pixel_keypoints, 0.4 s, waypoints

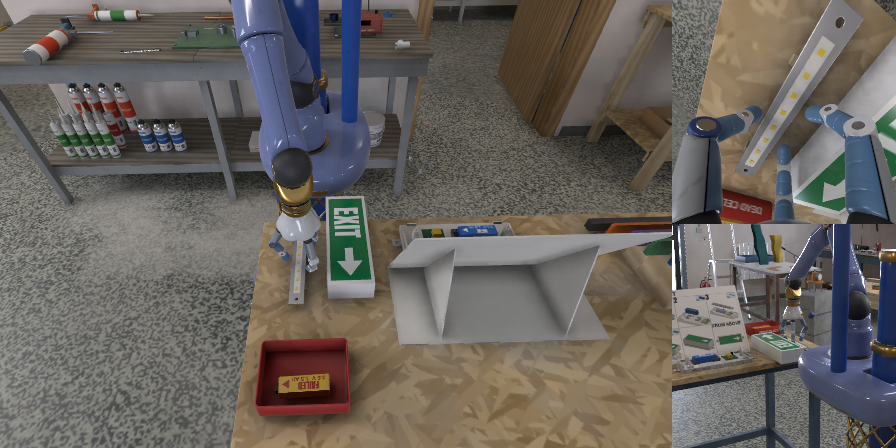R -77 72 856, 1 70 72, 100 -2 0, 57, tips 0 -37 147, 32 18 147, -32 18 147. Base. Camera 691, -1 -71 -71

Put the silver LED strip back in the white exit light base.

R461496511448550510483549510t500500500i500500500m500500500
